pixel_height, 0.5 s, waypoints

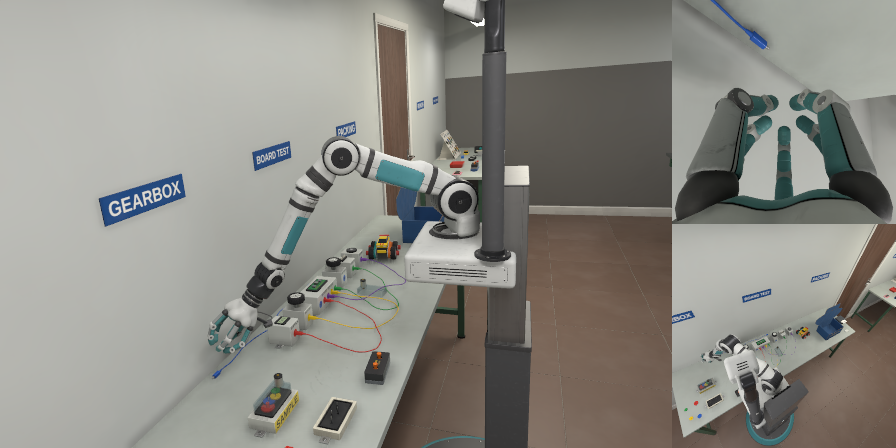R -400 707 1269, -64 73 -22, -26 -48 -83, 33, tips 0 -25 147, 23 -8 147, 14 19 146, -14 20 147, -23 -7 147. Base. Camera 843, -2 28 96, 100 8 0

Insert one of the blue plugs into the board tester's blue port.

R222330137508432503501t500500500i500500500m500500500r500500499l500500500 B500500500
